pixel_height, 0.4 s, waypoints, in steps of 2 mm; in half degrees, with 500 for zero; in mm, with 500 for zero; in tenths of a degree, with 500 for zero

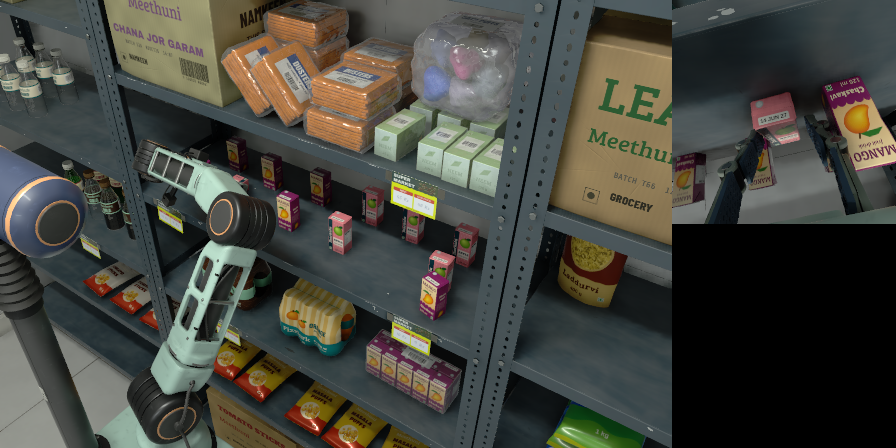R -273 846 1318, 42 64 64, -83 0 55, 60. Base. Camera 2021, -1 59 80, 100 1 0

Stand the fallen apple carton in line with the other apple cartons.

R229185585500500501500 B500500500
